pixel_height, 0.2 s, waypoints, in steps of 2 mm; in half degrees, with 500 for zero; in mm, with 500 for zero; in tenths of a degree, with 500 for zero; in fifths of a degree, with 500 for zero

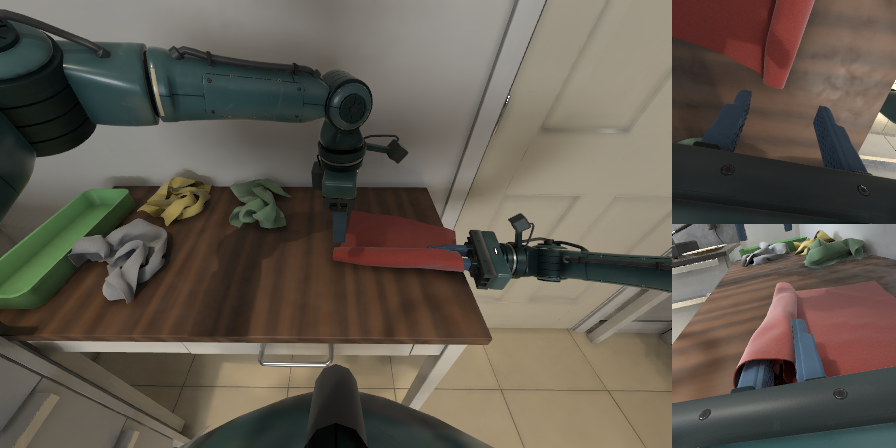R 195 399 350, -99 6 12, 12 -5 99, 18. L 9 317 359, 0 100 1, -9 1 -100, 60. Base. Head 0 42. Camera 1278, 0 67 74, 100 0 0

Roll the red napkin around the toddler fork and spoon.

R433253439482503503494 L340221480500500500501 B500500500
